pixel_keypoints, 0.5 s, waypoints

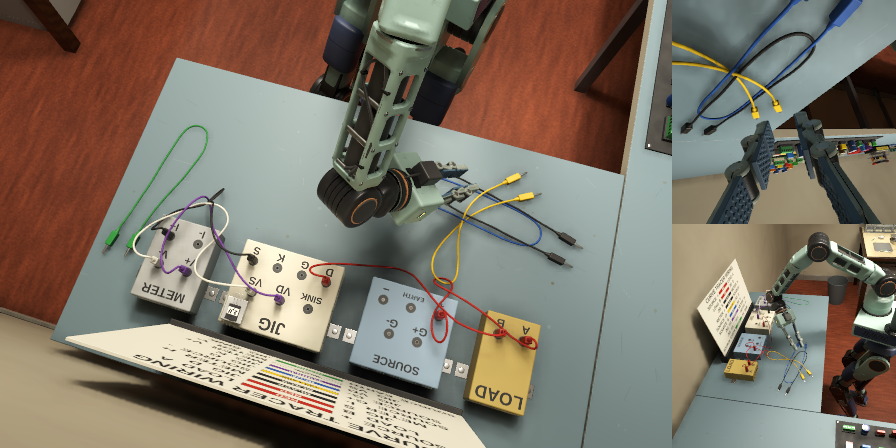R 214 -74 938, 70 -13 70, -42 -86 27, 26. Base. Camera 1772, -1 -30 -95

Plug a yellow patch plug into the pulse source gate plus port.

R631434556672444552659411551 B500500500
